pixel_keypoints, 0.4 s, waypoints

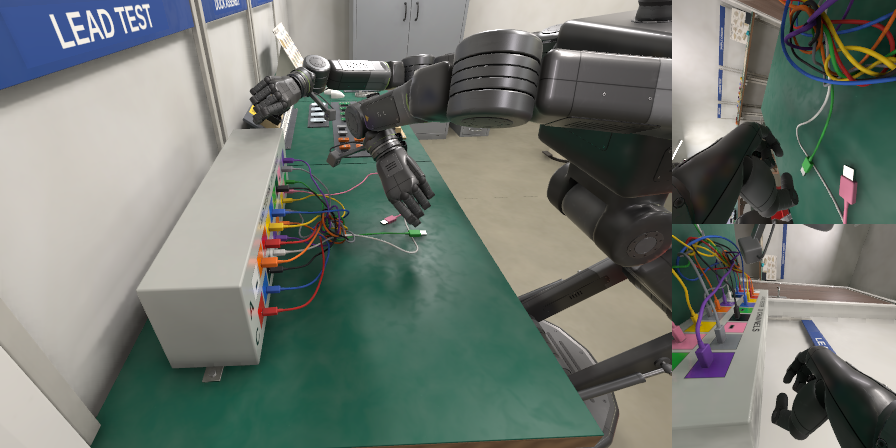R -185 -223 773, -81 59 -1, 16 20 -97, 6, tips 17 32 106, 18 62 108, 6 43 74, -10 40 66, -21 39 59. L 162 -13 695, 59 68 44, 3 -56 83, 14, tips 17 -26 106, 17 -67 107, 6 -43 74, -10 -40 66, -22 -39 60. Base. Camera 431, -2 -83 -56

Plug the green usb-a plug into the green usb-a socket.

R459300500416349496415347504t500499500i500500500m500500500r500500500l500500500 L548440514576495521581512515t500500500i500500500m500500500r500500500l501500499 B500500500
